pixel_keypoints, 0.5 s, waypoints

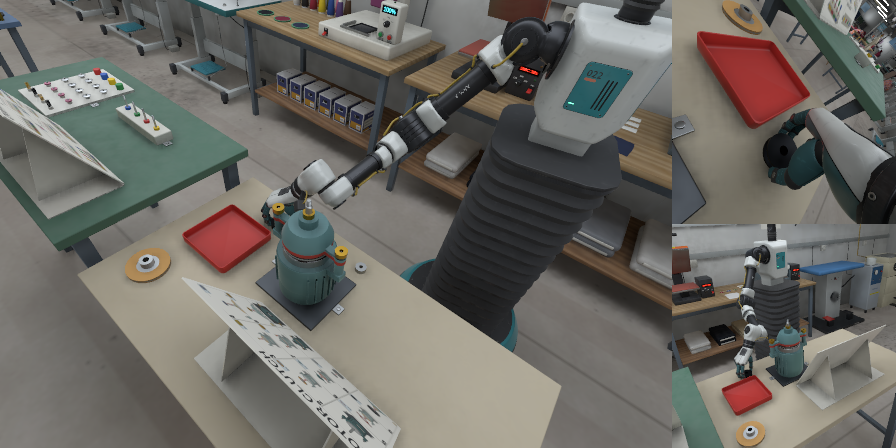R -169 -4 1042, -8 70 71, -97 -22 10, 50, tips 15 13 124, 24 78 125, 6 78 125, -10 43 56, -22 42 51. Base. Camera 770, 8 -70 -71

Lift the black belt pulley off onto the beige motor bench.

R442452500456500499432493500t500495500i500506500m500506500r500500500l501499500 B500500500
